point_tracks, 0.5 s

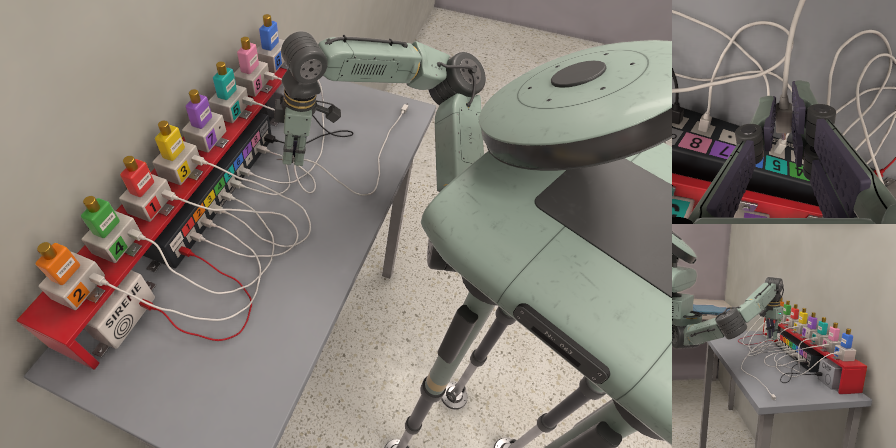R -94 -154 1060, -15 60 79, 1 80 -60, 13. Base. Camera 894, 0 -60 -80
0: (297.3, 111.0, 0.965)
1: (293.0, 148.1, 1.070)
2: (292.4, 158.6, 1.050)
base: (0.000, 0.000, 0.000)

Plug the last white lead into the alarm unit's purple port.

0: (278.2, 116.6, 1.031)
1: (277.7, 150.9, 1.136)
2: (274.1, 156.6, 1.125)
